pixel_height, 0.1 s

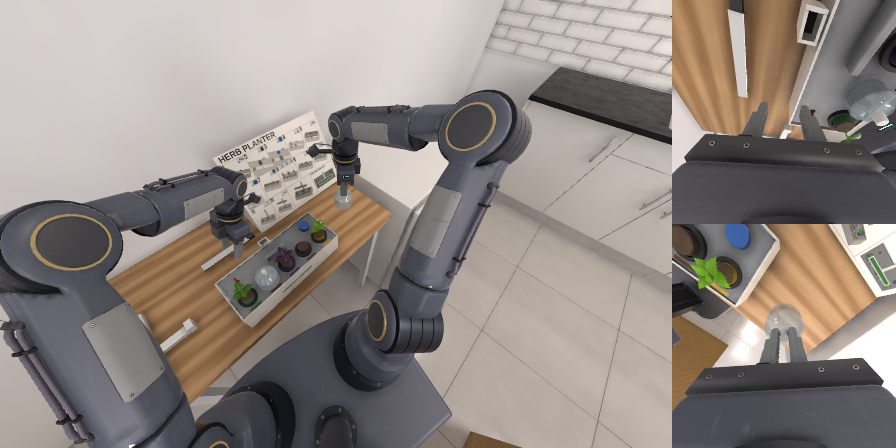R 24 518 515, 0 100 0, -4 0 100, 13. L -307 578 330, -23 94 -25, 80 3 -61, 46. Base. Camera 710, 0 81 59, 100 0 0

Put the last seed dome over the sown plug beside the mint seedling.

R333191219499500500493 L226246109486505511500 B500500500
